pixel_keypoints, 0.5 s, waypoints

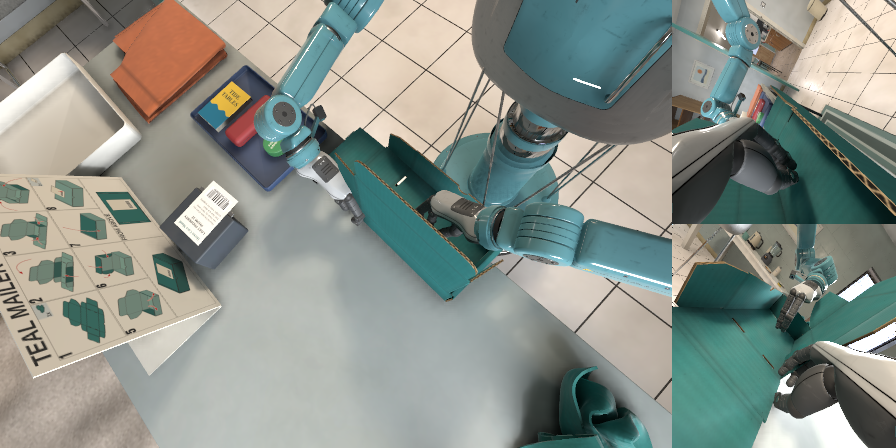R 24 -35 694, 22 52 83, 68 53 -51, 24, tips 13 42 122, 24 85 125, 3 78 124. L 178 10 635, -19 42 89, 64 74 -21, 1, tips 15 -38 124, 21 -52 126, 5 -56 126. Base. Camera 1463, -15 -30 -94

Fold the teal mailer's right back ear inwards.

R498418502504466500516481506t504499500i496490500m501501500 L624466535594515530588506528t503472488i498519491m500512495 B500500500
